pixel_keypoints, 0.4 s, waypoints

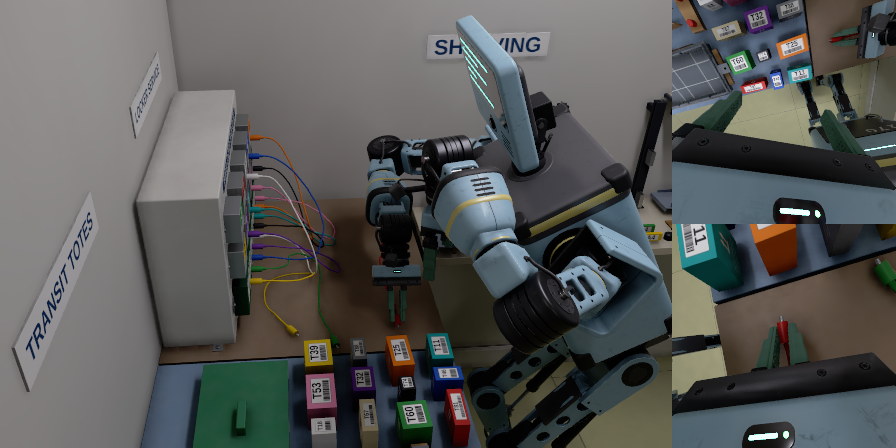R 145 218 1577, 2 100 -6, -100 2 -2, 13. L 193 60 1256, 1 84 54, 41 -49 77, 110. Base. Camera 1056, -1 -85 -53

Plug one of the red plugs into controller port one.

R559534484557611483548609486 L606464500610520500590575500 B500500500
